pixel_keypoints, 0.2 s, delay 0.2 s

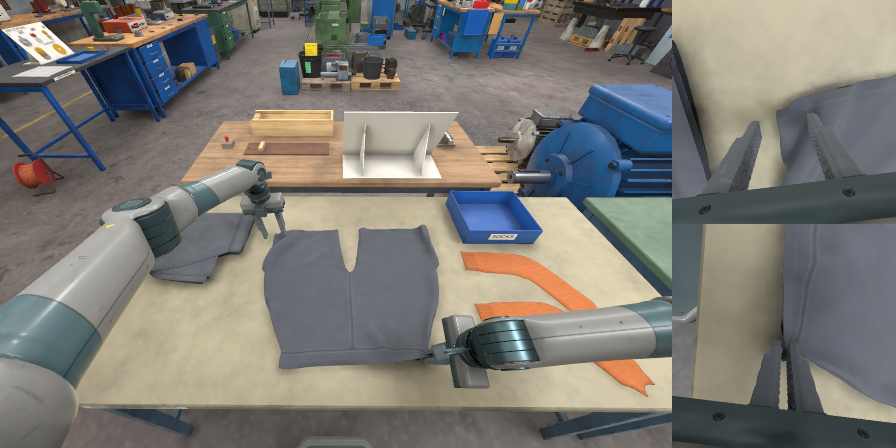R 233 326 648, -17 51 84, 1 -85 52, 8. L -218 35 940, 11 71 70, 99 -7 -8, 58. Base. Head 0 45. Camera 715, 0 -71 -71

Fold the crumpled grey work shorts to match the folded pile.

R620688500594703503592688497 L429480511449516510429518510 B500500500
